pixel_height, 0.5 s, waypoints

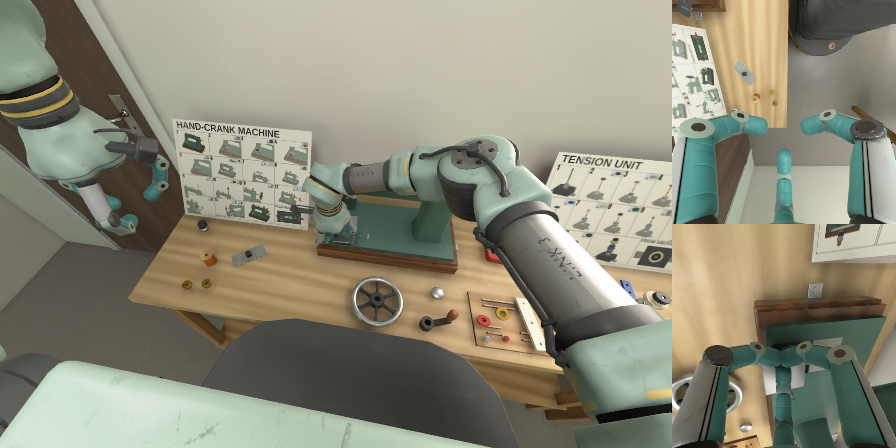R -3 607 440, 7 98 19, 63 -19 75, 4, tips 0 -11 131, 6 0 130, -12 6 133. L -295 296 258, -1 100 0, 36 0 -93, 40, tips 0 28 133, 24 -14 133, -24 -14 133. Base. Head 10 52. Camera 692, 0 79 62, 100 0 0

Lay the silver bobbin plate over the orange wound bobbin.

R334232083501500499496t500504497i492499494m511492491 L134208396500500500501t500500500i500500500m500500500 B500500500
